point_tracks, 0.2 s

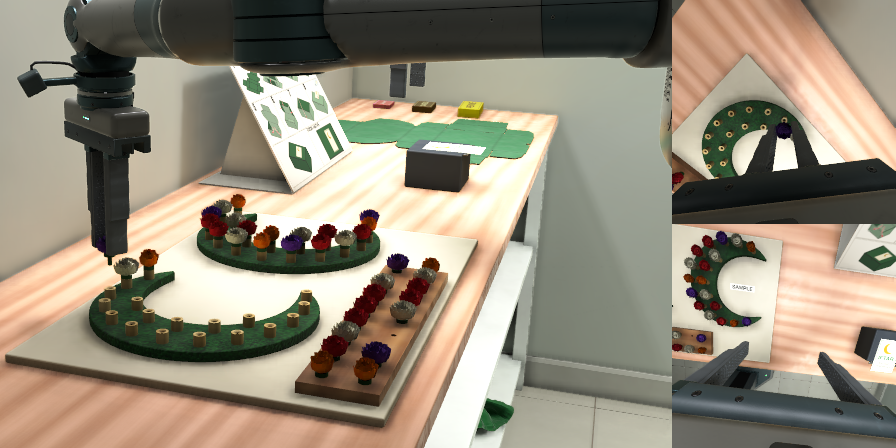R 116 -224 1562, -4 96 28, 29 -25 92, 128. L -274 20 1179, -4 96 28, -64 -24 73, 27. Base. Camera 1317, 4 -96 -28
0: (411.7, 6.6, 1.529)
1: (396.2, 88.9, 1.494)
2: (417.0, 77.6, 1.630)
10: (105.5, 141.9, 1.146)
11: (99.4, 234.5, 1.197)
12: (117.5, 244.2, 1.162)
base: (0.000, 0.000, 0.000)

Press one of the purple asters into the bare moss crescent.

0: (411.4, 6.6, 1.529)
1: (396.1, 89.1, 1.494)
2: (416.8, 77.6, 1.630)
10: (105.8, 164.5, 1.153)
11: (104.6, 258.4, 1.194)
12: (112.2, 262.8, 1.179)
